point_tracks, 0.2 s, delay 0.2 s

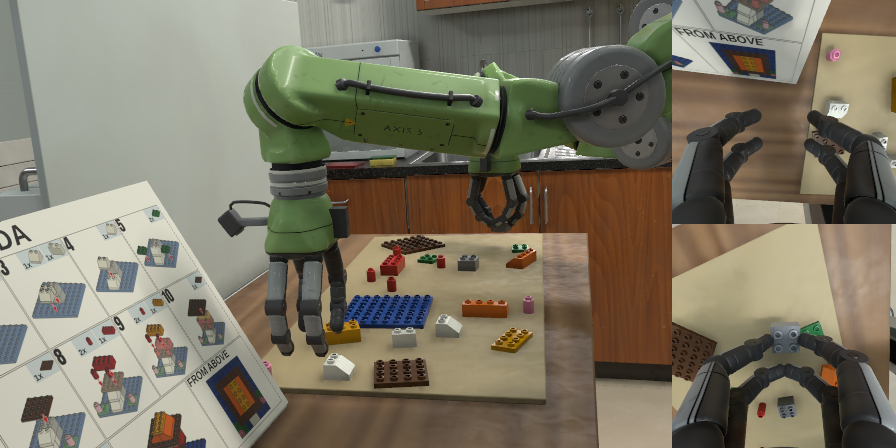R 310 -7 1397, 8 97 21, 83 6 -56, 25, tips 18 -18 147, 18 23 147, -18 5 142, -18 -5 142. L -26 115 776, 8 98 20, 25 -21 95, 50, tips 18 33 146, 18 -33 146, -18 -33 146, -18 33 146. Base. Camera 366, -8 -98 -20
0: (493.3, 157.9, 1.372)
1: (484.3, 218.9, 1.410)
2: (506.4, 220.1, 1.384)
3: (0.018, -0.018, 0.147)
4: (0.018, 0.023, 0.147)
5: (-0.018, 0.005, 0.142)
6: (-0.018, -0.005, 0.142)
10: (301.2, 221.0, 0.752)
11: (319.8, 319.2, 0.809)
12: (301.7, 342.1, 0.743)
13: (0.018, 0.033, 0.146)
14: (0.018, -0.033, 0.146)
15: (-0.018, -0.033, 0.146)
16: (-0.018, 0.033, 0.146)
base: (0.000, 0.000, 0.000)

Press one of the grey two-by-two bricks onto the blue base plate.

0: (468.7, 165.1, 1.285)
1: (463.3, 230.6, 1.316)
2: (479.4, 231.1, 1.302)
3: (0.018, 0.007, 0.135)
4: (0.018, -0.015, 0.128)
5: (-0.018, -0.015, 0.130)
6: (-0.018, 0.014, 0.130)
10: (301.1, 221.1, 0.752)
11: (319.7, 319.3, 0.809)
12: (301.6, 342.3, 0.743)
